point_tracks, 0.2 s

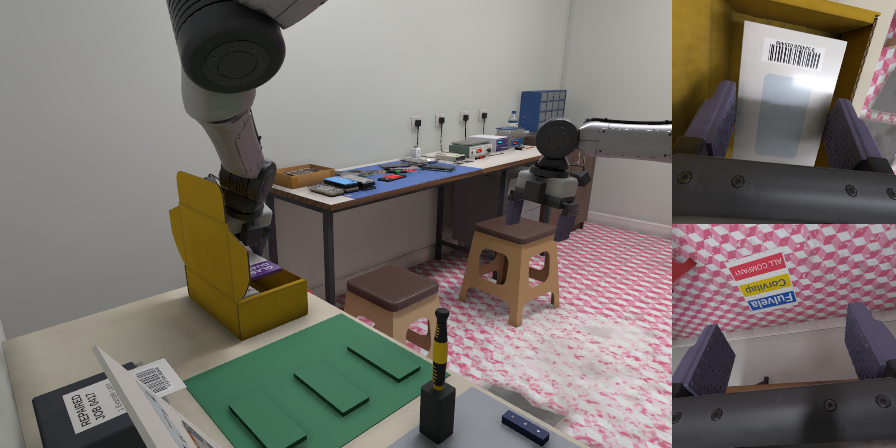R 396 4 897, -8 95 31, 59 30 -75, 94. L -187 53 852, -24 78 58, 77 -21 60, 73. Base. Camera 403, -2 -95 -30
0: (549.5, 164.9, 0.859)
1: (510.2, 216.7, 0.939)
2: (563.6, 234.0, 0.854)
10: (243.4, 199.6, 0.782)
11: (257.0, 245.1, 0.880)
12: (212.1, 257.5, 0.823)
base: (0.000, 0.000, 0.000)

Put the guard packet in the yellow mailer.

10: (243.9, 205.8, 0.785)
11: (256.6, 250.7, 0.882)
12: (213.6, 263.0, 0.828)
